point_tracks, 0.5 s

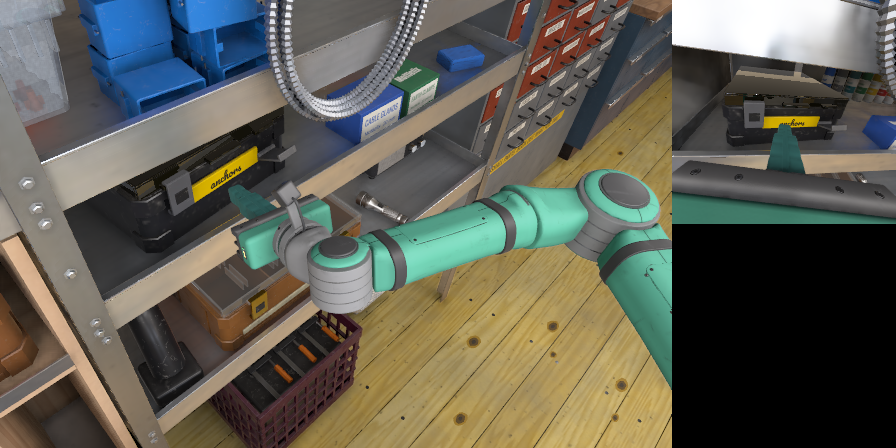R -152 -45 794, -58 -38 72, 81 -38 45, 0. Camera 660, 6 -70 -71
0: (275.1, 223.5, 0.707)
1: (231.5, 196.5, 0.790)
2: (243.0, 192.0, 0.799)

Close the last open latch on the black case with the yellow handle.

0: (301.3, 216.0, 0.737)
1: (270.5, 186.6, 0.832)
2: (282.1, 183.9, 0.838)
